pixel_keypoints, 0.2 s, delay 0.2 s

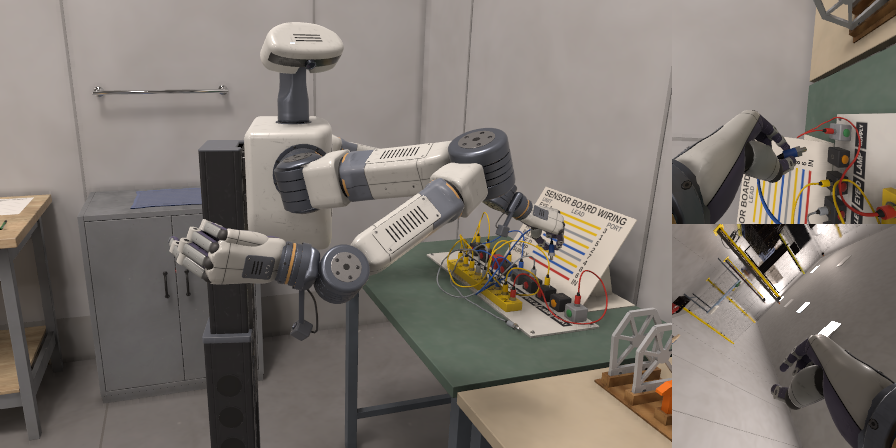R -210 24 815, -80 -40 45, -55 16 -82, 12, tips 15 28 125, 15 66 125, 6 44 74, -10 40 66, -22 39 59. L 573 58 1535, 38 63 67, -87 0 49, 3, tips 17 -34 124, 16 -59 126, 7 -45 63, -10 -43 56, -22 -42 51. Base. Camera 710, 0 -96 -29

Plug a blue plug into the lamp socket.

R413579500361520502342528498t500500500i500500500m500500500r500500500l500500500 L715515525721542529726543531t501483494i503518493m500500500r499500500l500500500 B500500500
